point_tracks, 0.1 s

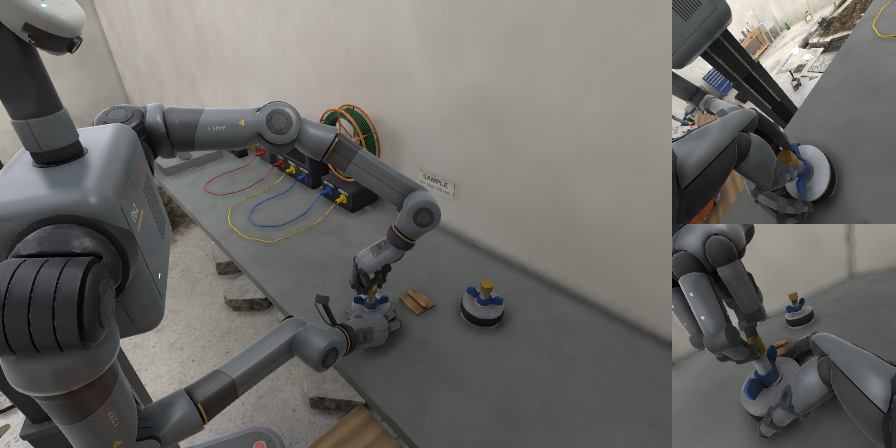R 87 219 932, 9 -2 100, 100 -2 -9, 89, tips 17 -8 123, 28 96 125, 6 98 125, -14 43 56. L 82 143 903, 6 82 57, 97 -18 16, 20, tips 18 -29 123, 25 -65 125, 6 -65 124, -13 -42 57. Base. Camera 1595, -6 -82 -57
0: (370.8, 328.3, 0.812)
1: (348.4, 313.4, 0.937)
2: (393.5, 313.6, 0.927)
3: (0.017, -0.008, 0.123)
4: (0.028, 0.096, 0.125)
5: (0.006, 0.098, 0.125)
6: (-0.014, 0.043, 0.056)
10: (370.0, 243.5, 0.835)
11: (378.3, 282.3, 0.906)
12: (362.0, 285.7, 0.900)
13: (0.018, -0.029, 0.123)
14: (0.025, -0.065, 0.125)
15: (0.006, -0.065, 0.124)
16: (-0.013, -0.042, 0.057)
base: (0.000, 0.000, 0.000)

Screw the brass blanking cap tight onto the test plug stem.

0: (371.1, 328.6, 0.814)
1: (351.4, 313.7, 0.937)
2: (390.4, 314.1, 0.929)
3: (0.020, 0.021, 0.127)
4: (0.029, 0.079, 0.126)
5: (0.003, 0.083, 0.124)
6: (-0.013, 0.042, 0.056)
10: (370.4, 244.1, 0.833)
11: (375.8, 285.2, 0.899)
12: (365.1, 283.7, 0.905)
13: (0.020, -0.053, 0.114)
14: (0.024, -0.052, 0.121)
15: (0.006, -0.054, 0.119)
16: (-0.013, -0.041, 0.057)
